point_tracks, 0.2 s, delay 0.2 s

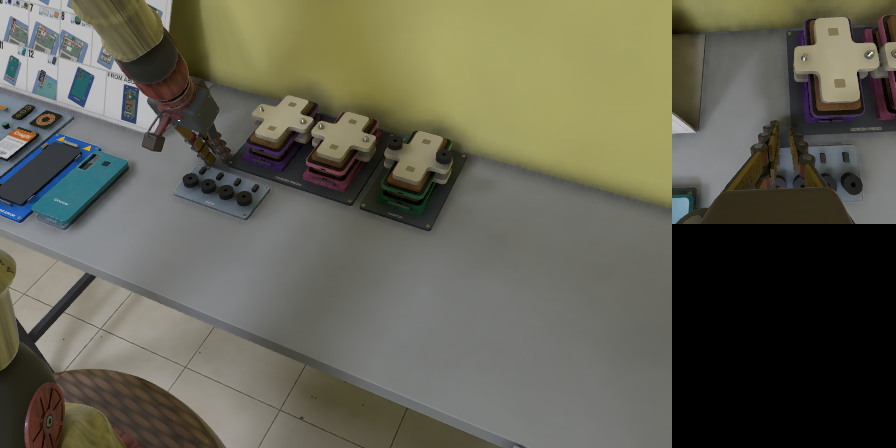R -210 -126 1101, 18 39 90, 90 30 -31, 15. Base. Camera 744, -2 -68 -73
0: (190.3, 115.1, 0.992)
1: (208.5, 149.5, 1.106)
2: (225.0, 154.8, 1.095)
base: (0.000, 0.000, 0.000)

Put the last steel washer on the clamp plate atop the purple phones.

0: (189.2, 115.2, 0.989)
1: (207.5, 150.0, 1.103)
2: (224.1, 155.2, 1.092)
